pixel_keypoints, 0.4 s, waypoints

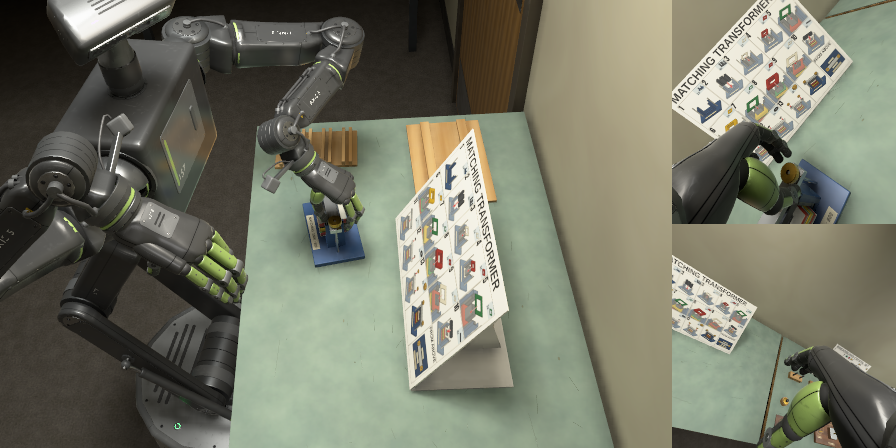R -180 64 920, 6 64 77, 98 10 -17, 96, tips 15 -12 123, 21 106 124, 4 106 125, -13 107 122, -28 104 102. L 0 -9 1459, 7 64 76, -95 -20 25, 37, tips 15 -21 124, 24 -73 126, 6 -73 125, -10 -40 66, -21 -39 60. Base. Camera 1234, -6 -64 -77

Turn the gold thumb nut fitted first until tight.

R338483500t500500500i500500500 L494432500487488499510496500t500494500i500507500m500506500r499500500l500500501 B500500500
